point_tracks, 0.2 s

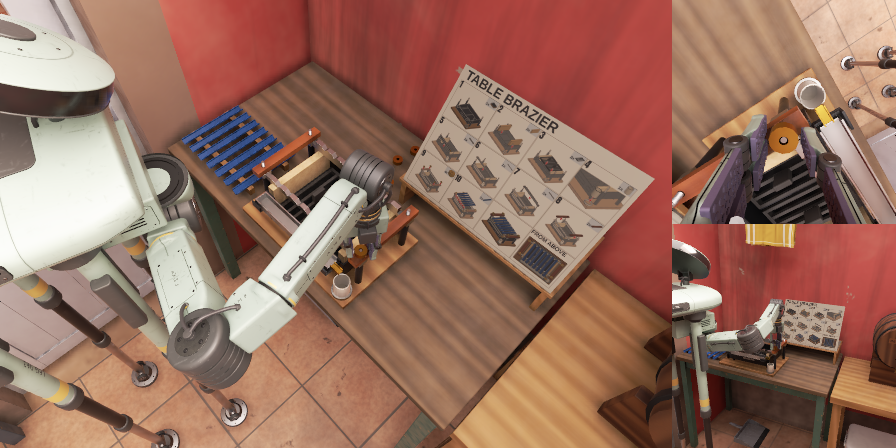R 51 51 980, 0 53 85, -99 14 -9, 33. Base. Camera 1022, 0 -54 -84
0: (362.4, 216.1, 0.878)
1: (372.3, 245.7, 0.982)
2: (347.1, 249.4, 0.977)
base: (0.000, 0.000, 0.000)

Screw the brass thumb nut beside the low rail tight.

0: (362.3, 216.0, 0.878)
1: (369.4, 241.2, 0.988)
2: (349.5, 254.7, 0.971)
